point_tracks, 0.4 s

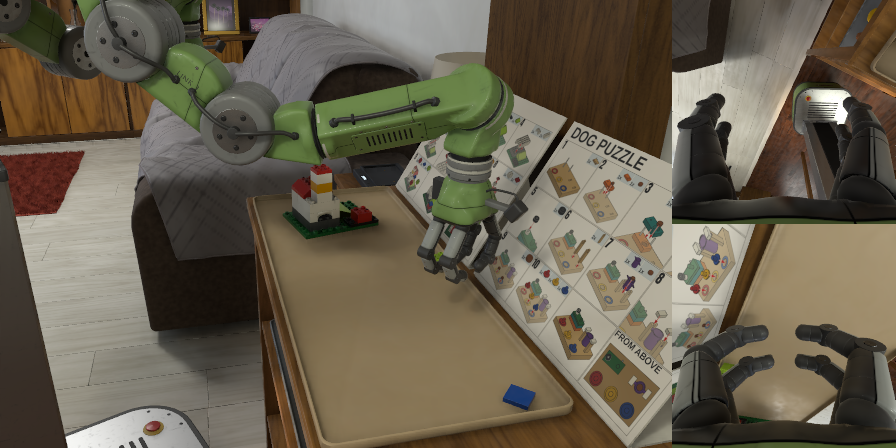R 177 71 903, -1 91 41, -71 29 -64, 26, tips 19 -22 130, 18 19 130, -18 19 130, -18 -19 130. L -332 -281 1453, 0 91 41, 56 34 -75, 126, tips 18 74 147, 18 -74 147, -18 -74 147, -18 74 147. Base. Camera 523, 0 -91 -41
0: (465.1, 195.2, 0.853)
1: (466.6, 267.0, 0.918)
2: (448.1, 277.7, 0.888)
3: (0.019, -0.022, 0.130)
4: (0.018, 0.019, 0.130)
5: (-0.018, 0.019, 0.130)
6: (-0.018, -0.019, 0.130)
10: (187.5, 49.2, 1.404)
11: (205.2, 108.4, 1.398)
12: (180.6, 96.4, 1.508)
13: (0.018, 0.074, 0.147)
14: (0.018, -0.074, 0.147)
15: (-0.018, -0.074, 0.147)
16: (-0.018, 0.074, 0.147)
base: (0.000, 0.000, 0.000)

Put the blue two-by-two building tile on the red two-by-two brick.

0: (500.7, 221.5, 0.771)
1: (505.0, 300.6, 0.830)
2: (477.4, 309.4, 0.811)
4: (0.018, 0.021, 0.131)
5: (-0.018, 0.021, 0.131)
6: (-0.018, -0.021, 0.131)
10: (187.6, 49.2, 1.404)
11: (205.3, 108.4, 1.398)
12: (180.7, 96.4, 1.508)
